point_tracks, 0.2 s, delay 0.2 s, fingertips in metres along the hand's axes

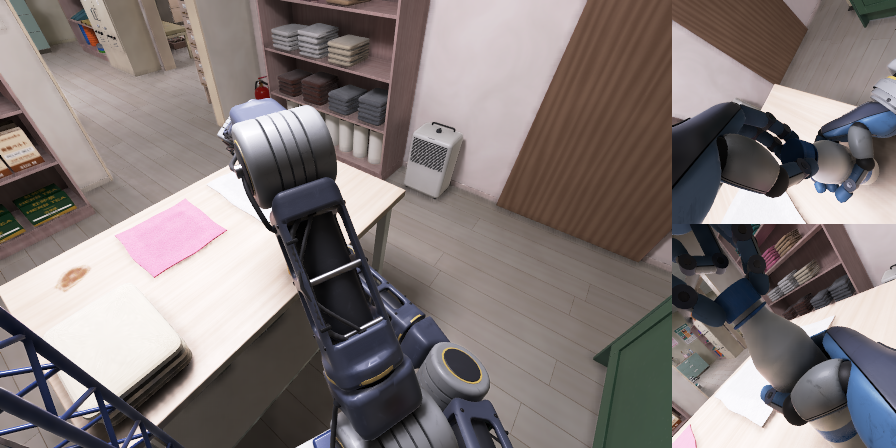R -114 -26 869, -91 -23 33, 40 -63 67, 7, tips 13 28 101, 17 51 103, 4 43 98, -11 49 100. L -93 -81 807, 0 72 69, -85 37 -38, 19, tips 22 -24 104, 21 -58 106, 3 -54 104, -9 -35 48. Camera 1396, 0 -73 -69
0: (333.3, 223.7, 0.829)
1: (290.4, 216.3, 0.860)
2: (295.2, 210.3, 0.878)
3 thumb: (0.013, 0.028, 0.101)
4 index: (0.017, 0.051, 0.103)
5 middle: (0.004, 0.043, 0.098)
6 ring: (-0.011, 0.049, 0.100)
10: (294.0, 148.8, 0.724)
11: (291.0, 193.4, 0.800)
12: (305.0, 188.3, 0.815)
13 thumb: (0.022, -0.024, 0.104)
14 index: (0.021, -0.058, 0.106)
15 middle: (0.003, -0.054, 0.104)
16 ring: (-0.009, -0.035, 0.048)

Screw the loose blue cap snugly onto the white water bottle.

0: (333.4, 223.8, 0.830)
1: (291.2, 215.6, 0.862)
2: (294.8, 211.1, 0.876)
3 thumb: (0.015, 0.056, 0.089)
4 index: (0.017, 0.035, 0.097)
5 middle: (0.004, 0.040, 0.096)
6 ring: (-0.010, 0.047, 0.099)
10: (293.8, 148.9, 0.724)
11: (293.7, 192.5, 0.803)
12: (302.0, 189.3, 0.812)
13 thumb: (0.013, -0.063, 0.082)
14 index: (0.017, -0.033, 0.095)
15 middle: (0.004, -0.036, 0.095)
16 ring: (-0.009, -0.036, 0.047)
